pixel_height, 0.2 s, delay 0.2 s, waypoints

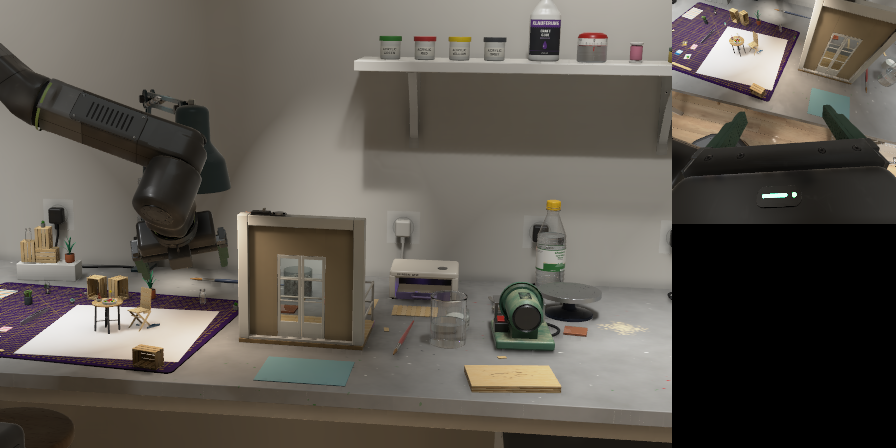R -233 389 1497, -2 64 77, 98 -15 14, 110. Base. Camera 624, 0 21 98, 100 -1 0

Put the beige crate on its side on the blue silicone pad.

R184294185 B500500500
